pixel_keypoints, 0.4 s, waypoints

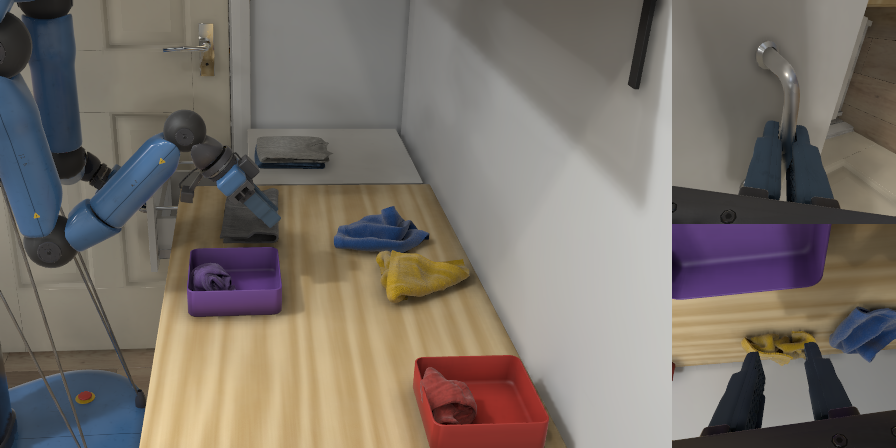R -124 -19 1575, 64 65 40, -18 -37 91, 36. L -526 -54 2298, 77 54 35, -64 72 28, 12. Base. Camera 1590, 3 -90 -43

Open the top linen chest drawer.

R389419500 L266432499301472499305465500 B500500500
